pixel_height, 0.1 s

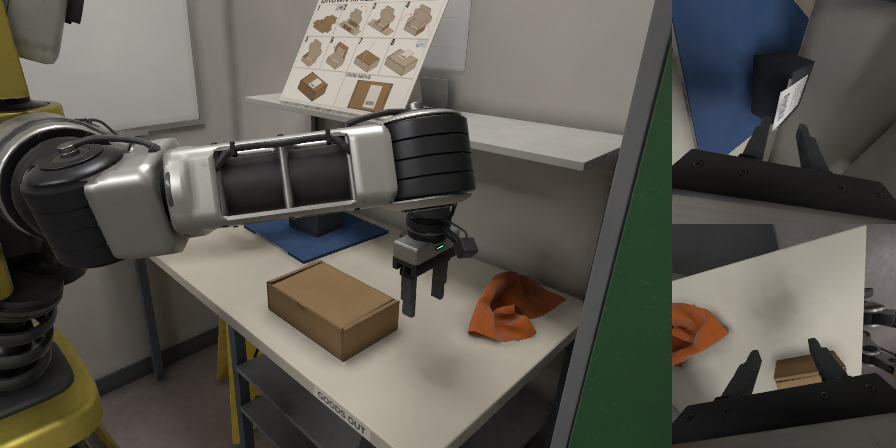R 146 423 684, 2 100 2, -74 3 -67, 66. L -134 439 1193, 80 41 44, 30 -91 30, 36. Base. Camera 550, 0 39 92, 100 0 0

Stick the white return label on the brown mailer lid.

L286203109 B500500500
